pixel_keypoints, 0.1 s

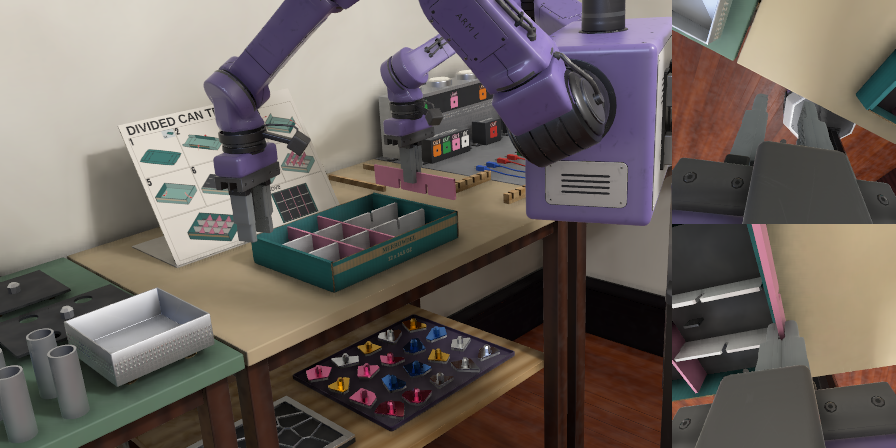R 154 -97 1571, 11 94 33, 75 -29 59, 4. L -121 7 1170, 9 94 32, 50 -32 80, 32. Base. Camera 1335, -9 -94 -32

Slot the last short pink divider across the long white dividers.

R549352475549444474559438476 L409390500429497500409514500 B500500500
